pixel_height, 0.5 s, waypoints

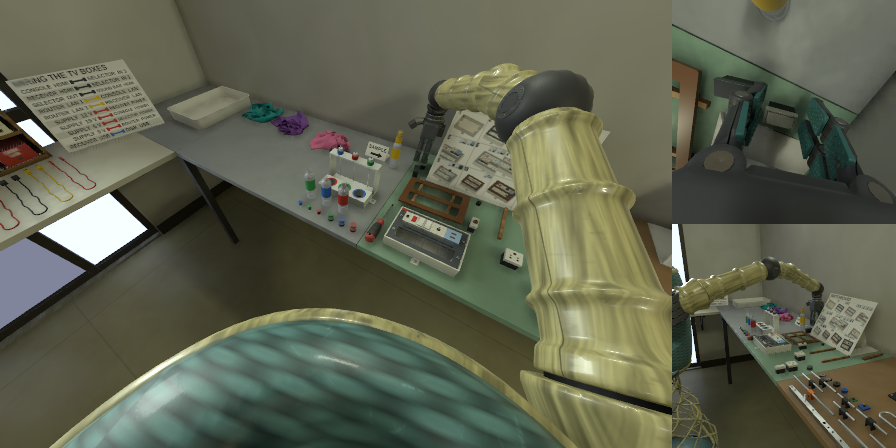R 361 543 823, 0 100 0, 40 1 92, 50. Base. Camera 602, 0 77 63, 100 0 0

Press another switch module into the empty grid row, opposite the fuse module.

R420156045 B500500500
